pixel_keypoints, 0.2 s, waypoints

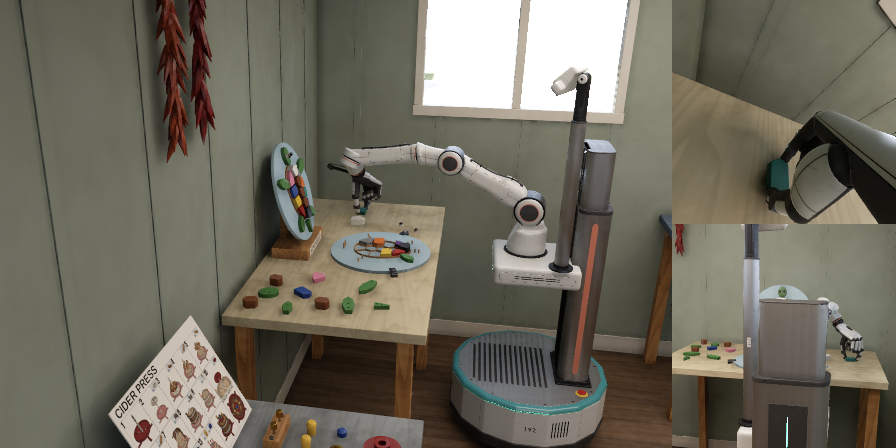R 116 -71 3085, 0 94 35, 53 -29 79, 28, tips 21 32 176, 21 100 178, 9 62 101, -14 57 90, -30 56 82. Base. Camera 1032, 1 -94 -35

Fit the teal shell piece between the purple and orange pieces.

R526434499523475501527471498t501518497i502485497m500500496r500500496l501500497 B500500500
